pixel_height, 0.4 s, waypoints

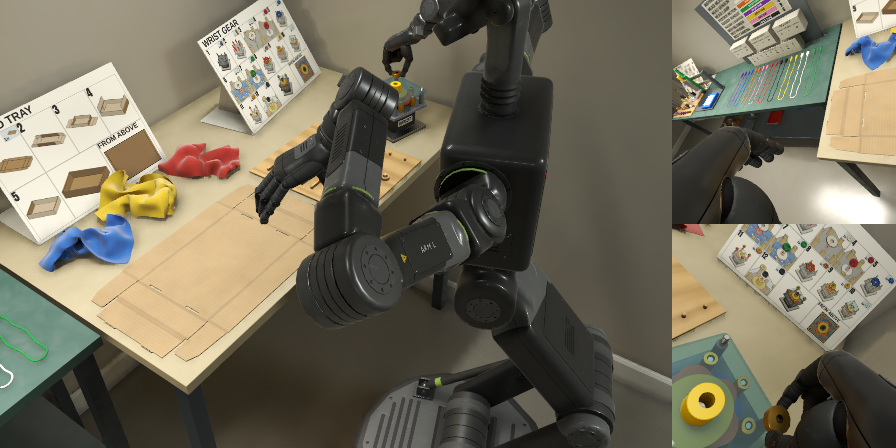R 147 932 1804, 0 100 0, -91 0 40, 10, tips 14 29 124, 16 64 125, 6 44 63, -10 41 57, -22 40 51. L -77 682 871, 0 100 -1, 100 0 7, 96, tips 15 12 123, 21 -106 124, 4 -106 125, -13 -107 122, -28 -104 102. Base. Camera 1069, -2 64 77, 100 3 0

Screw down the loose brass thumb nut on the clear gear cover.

R396071139501547501490t506537483i506465482m500501500r500501499l500501500 L301205387500500500500 B500500501
